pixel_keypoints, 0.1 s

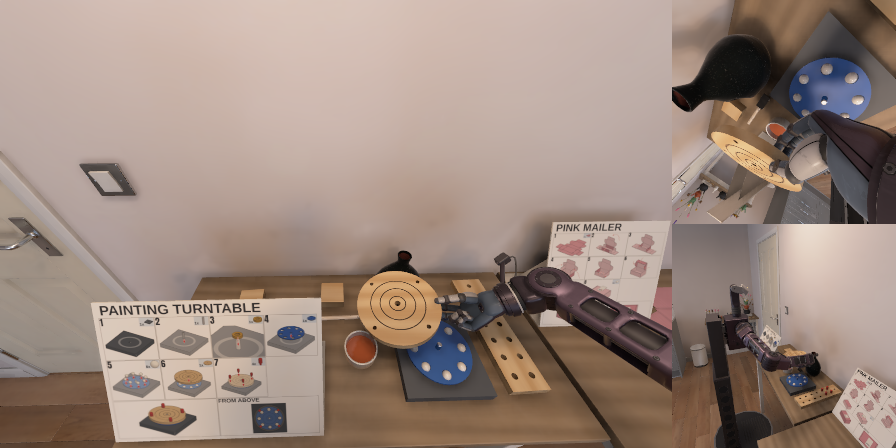R 223 177 508, -100 -7 1, -5 78 62, 9, tips 13 27 104, 20 48 105, 5 48 104, -9 36 47, -18 35 42. Base. Camera 642, 0 -78 -62

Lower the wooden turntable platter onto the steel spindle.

R656626494604617498601624487t503528487i498490496m499492497r500500500l500500500 B474470499
